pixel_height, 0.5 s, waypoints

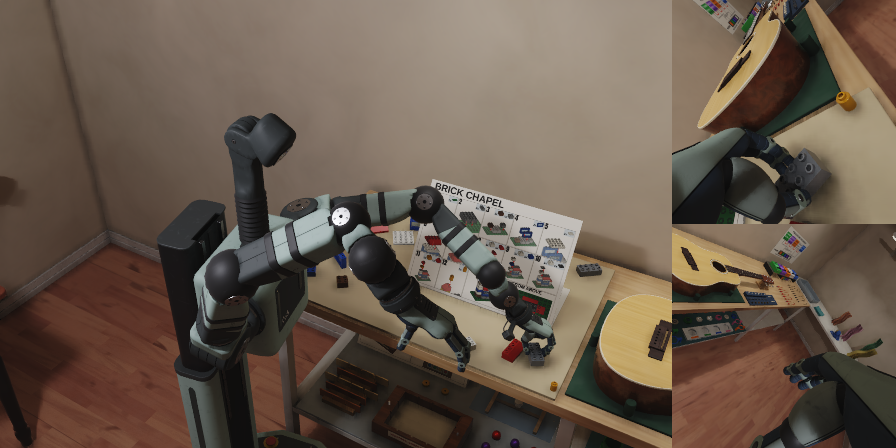R 136 828 809, 0 100 0, 96 0 -28, 81, tips 13 -10 103, 18 89 104, 3 90 105, -11 90 102. L 471 1299 1262, 0 100 1, -100 0 2, 25, tips 13 -21 104, 19 -59 105, 6 -59 105, -9 -34 52. Base. Camera 1335, -1 58 81, 100 2 0

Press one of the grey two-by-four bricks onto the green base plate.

R431350506 L536316120500498500485t504466486i498519494m499517493r500500497
